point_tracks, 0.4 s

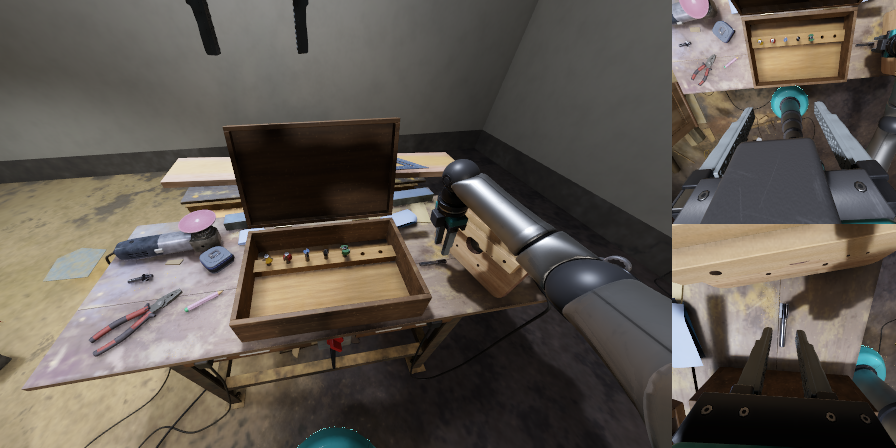R 296 60 626, 16 70 70, 13 68 -72, 31. L -82 -190 231, 0 74 68, 99 -11 12, 80. Camera 1334, 0 -74 -68
0: (449.3, 213.2, 0.542)
1: (436.7, 238.0, 0.644)
2: (445.2, 251.6, 0.608)
10: (213.0, -193.4, 0.150)
11: (304.5, 38.0, 0.237)
12: (204.7, 39.1, 0.225)

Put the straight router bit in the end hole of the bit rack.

0: (441.2, 228.4, 0.579)
1: (431.2, 250.1, 0.680)
2: (438.9, 263.5, 0.643)
10: (212.9, -193.5, 0.150)
11: (304.4, 38.0, 0.237)
12: (204.7, 39.1, 0.225)
